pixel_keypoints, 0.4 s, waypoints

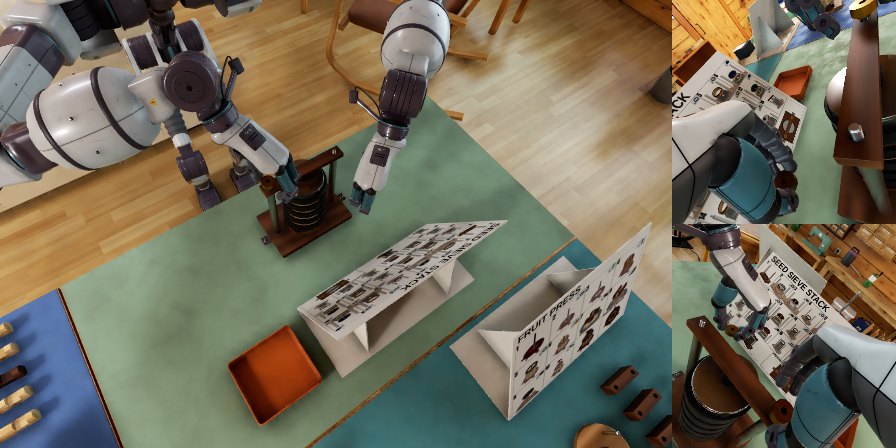R -135 -88 806, -5 46 89, 84 50 -21, 48, tips 21 23 153, 34 92 155, 9 92 154. L 67 -66 916, -5 46 89, 29 -84 46, 19, tips 21 -37 153, 35 -75 155, 9 -78 154. Base. Camera 937, 5 -46 -89

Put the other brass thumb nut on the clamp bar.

R428381500t500500500i500500500m500500500 L523359416518407423516420429t502484496i498509497m500508497 B500500500
